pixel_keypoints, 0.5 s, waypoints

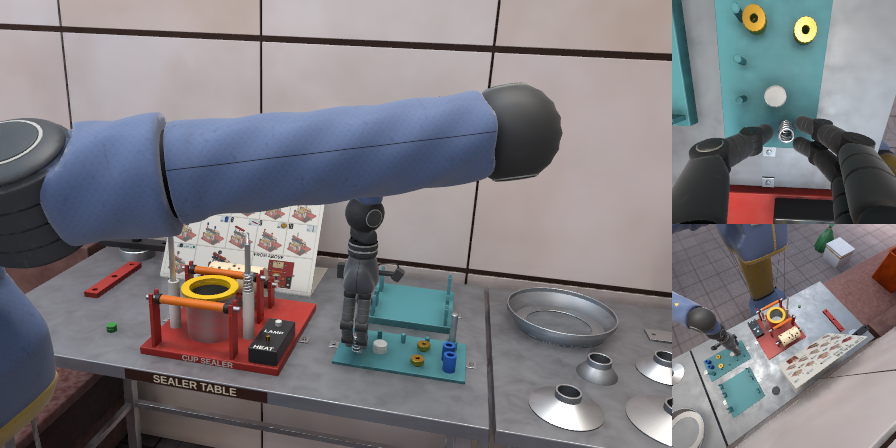R 47 228 1227, -4 95 32, -22 30 -93, 26, tips 0 -25 177, 15 24 178, -15 23 178. Base. Camera 659, 4 -95 -32

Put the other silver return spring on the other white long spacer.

R524583500523655496519667504t500505500i500494500m500495500 B500501500
